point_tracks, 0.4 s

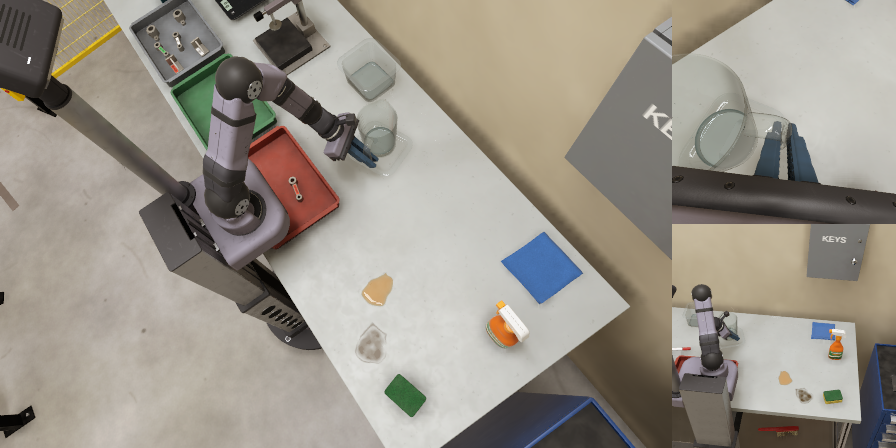R 109 -188 1352, 66 40 63, -34 91 -23, 10. Camera 1292, -16 -33 -93
0: (345.2, 139.7, 1.276)
1: (372.7, 156.1, 1.355)
2: (369.6, 164.8, 1.349)

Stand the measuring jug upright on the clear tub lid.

0: (345.0, 139.6, 1.277)
1: (373.4, 153.2, 1.358)
2: (368.3, 167.4, 1.347)
